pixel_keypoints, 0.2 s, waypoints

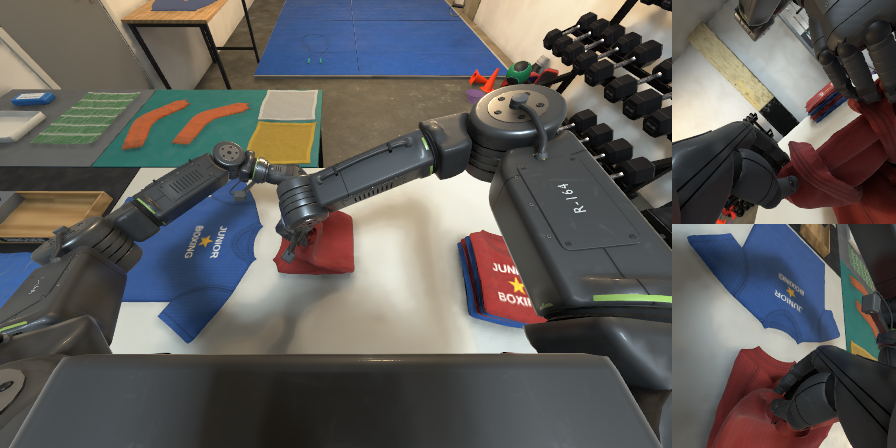R -81 45 535, 33 51 79, -83 -24 50, 0, tips 13 35 103, 17 48 105, 4 47 105, -11 43 102, -23 44 92. L -84 -79 615, 47 48 74, -88 26 39, 3, tips 13 -33 103, 17 -49 105, 4 -49 104, -11 -46 103, -23 -46 92. Base. Head 0 57. Camera 621, 0 -55 -84

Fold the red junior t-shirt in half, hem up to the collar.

R430494533464534523455530529t501508497i500494498m500498499r500500500l500500500 L433422532461464522465461527t500493498i500506498m500501500r500500500l500500500 B500500500
